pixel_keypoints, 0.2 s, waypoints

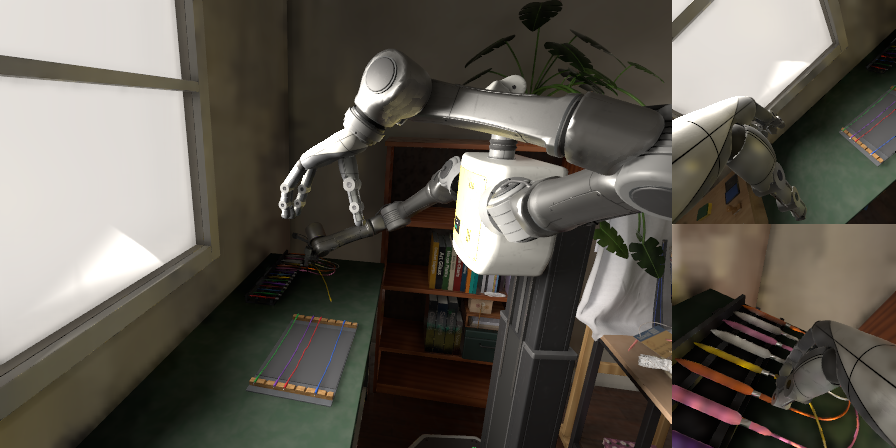R -134 189 1782, -27 91 33, 20 -28 94, 0, tips 18 43 122, 19 59 123, 7 48 70, -11 46 62. L -16 -18 650, -2 96 28, 93 12 -35, 104, tips 9 10 133, 25 -112 135, 6 -113 135, -11 -113 131. Base. Camera 718, 2 -96 -29

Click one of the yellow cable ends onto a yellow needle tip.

R476525500t498504498i501496498m500500499r500500500 L491375499 B500500500
